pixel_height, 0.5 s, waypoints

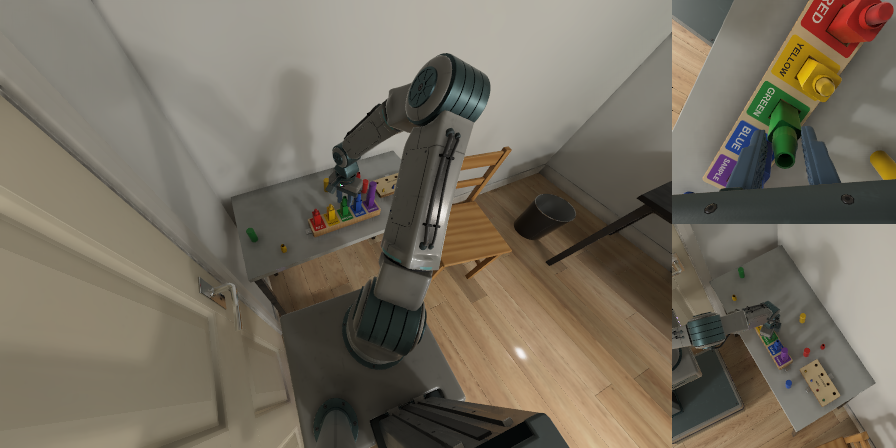R 33 668 567, 0 100 1, -87 0 49, 31. Base. Head -19 55. Camera 774, 0 82 57, 100 0 0

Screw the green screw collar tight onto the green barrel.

R343200106500387500500
